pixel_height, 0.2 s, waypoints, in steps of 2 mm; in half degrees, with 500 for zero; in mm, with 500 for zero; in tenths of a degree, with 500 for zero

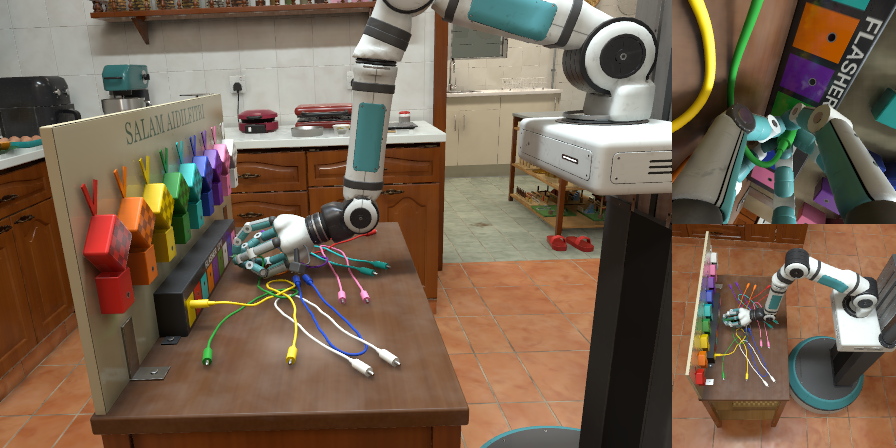R -199 346 955, -94 34 2, -26 -76 59, 6, tips 0 -9 142, 10 -7 144, 8 13 142, -5 7 144, -7 -3 141. Base. Camera 1184, -1 28 96, 100 4 0

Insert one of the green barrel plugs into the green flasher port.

R237258418500500501520t500523481i462516461m480471469r524468460l530511469 B500500500
